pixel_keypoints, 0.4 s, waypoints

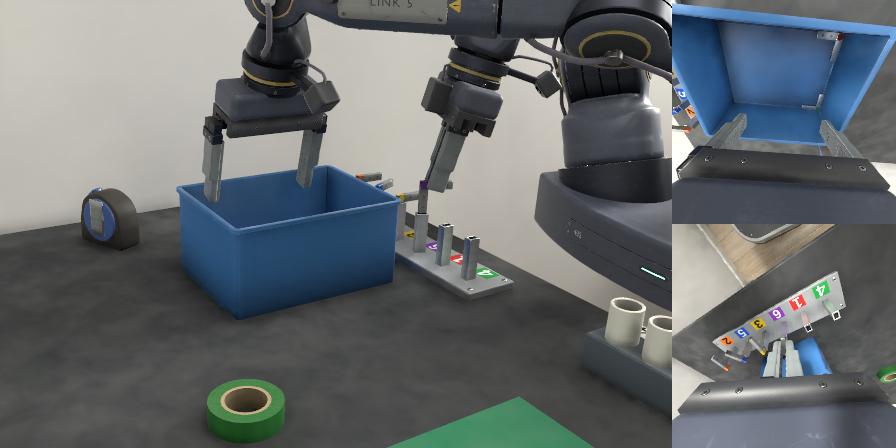R 120 -53 915, -29 91 30, 14 35 -93, 5. L -87 -48 870, -17 83 54, -84 16 -51, 106. Camera 1222, 4 -93 -35

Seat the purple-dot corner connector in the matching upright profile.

R632296502596436500601443505 L426384533364532531461505529
